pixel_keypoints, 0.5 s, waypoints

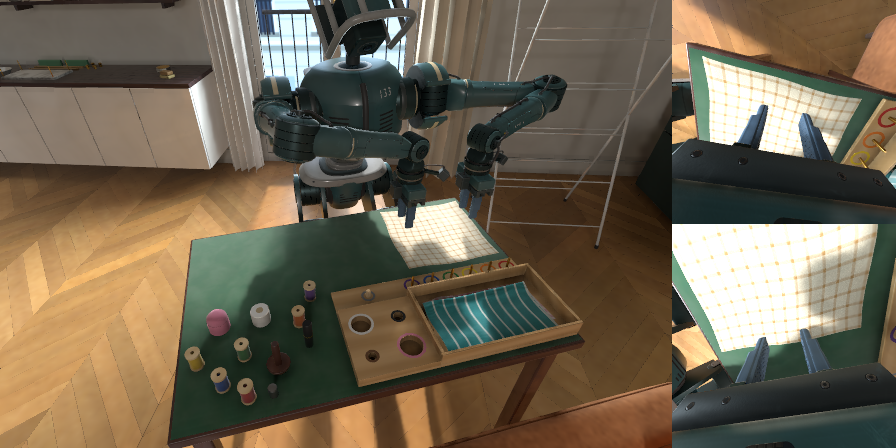R 187 -16 1008, 3 80 61, 23 58 -78, 42. L 366 -42 1035, 3 80 60, 23 58 -78, 42. Base. Camera 666, -3 -80 -61

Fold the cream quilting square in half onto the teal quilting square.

R570457532563502529570522531 L634444530633507529621489528 B500500500
